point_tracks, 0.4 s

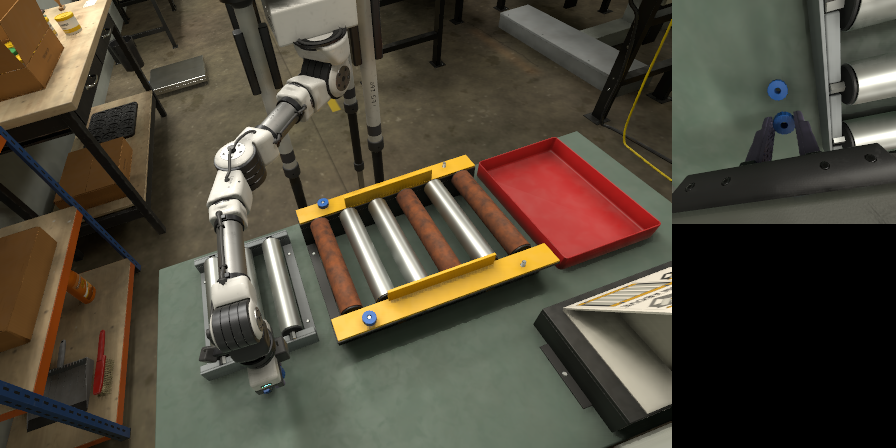R -117 294 724, 15 63 76, -30 -71 64, 27. Base. Camera 768, -15 -63 -76
0: (257.1, 349.8, 0.632)
1: (278.2, 383.9, 0.709)
2: (273.5, 361.0, 0.739)
base: (0.000, 0.000, 0.000)

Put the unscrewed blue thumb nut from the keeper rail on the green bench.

0: (263.2, 356.7, 0.659)
1: (282.5, 387.7, 0.737)
2: (278.6, 368.1, 0.763)
